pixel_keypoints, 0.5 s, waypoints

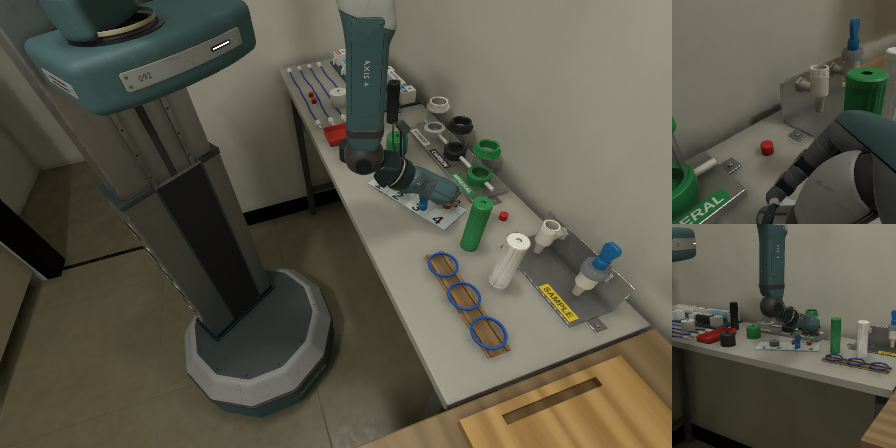R 254 -67 755, 56 10 82, 68 51 -53, 0, tips 15 35 124, 16 53 125, 6 44 69. Base. Camera 576, -7 -68 -73

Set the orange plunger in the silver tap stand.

R595438501608450503618458499t500495500i499507500m500500502 B500500499
